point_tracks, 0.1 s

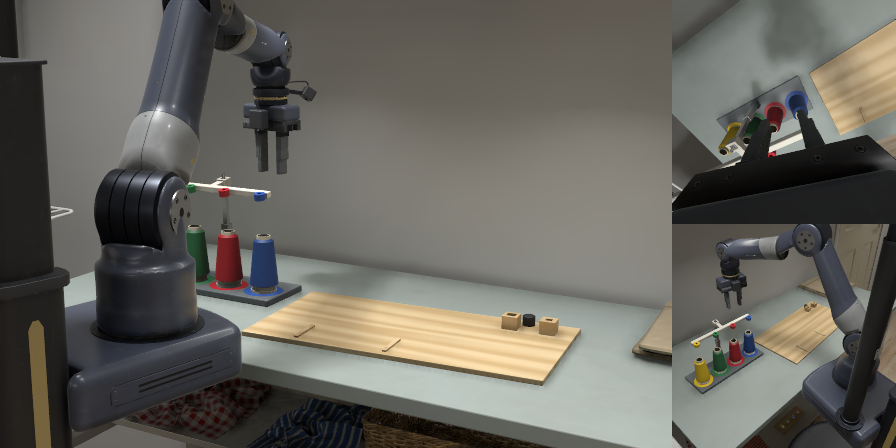R -124 -111 1885, 1 97 22, 76 14 -64, 40. Camera 544, 0 -98 -21
0: (270.0, 103.7, 1.858)
1: (260.5, 164.1, 1.904)
2: (282.5, 167.2, 1.866)

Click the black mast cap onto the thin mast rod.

0: (292.4, 112.8, 1.838)
1: (283.3, 173.4, 1.886)
2: (304.0, 177.1, 1.844)
